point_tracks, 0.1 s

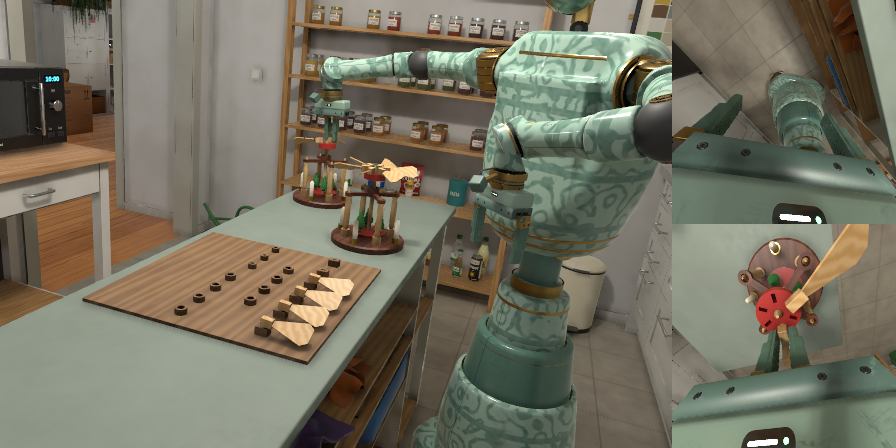R -15 -288 1854, -2 95 31, -89 -16 43, 14. L 311 43 1095, -9 95 31, -39 -31 87, 110. Base. Camera 504, 10 -95 -30
0: (331.2, 99.2, 1.817)
1: (335.0, 136.6, 1.847)
2: (325.9, 135.6, 1.861)
10: (505.0, 185.8, 1.058)
11: (474.0, 234.2, 1.151)
12: (516.2, 257.4, 1.039)
base: (0.000, 0.000, 0.000)

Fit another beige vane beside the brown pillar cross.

0: (331.5, 97.2, 1.815)
1: (336.9, 134.9, 1.842)
2: (324.5, 133.6, 1.862)
10: (505.0, 185.8, 1.058)
11: (474.0, 234.2, 1.151)
12: (516.2, 257.5, 1.038)
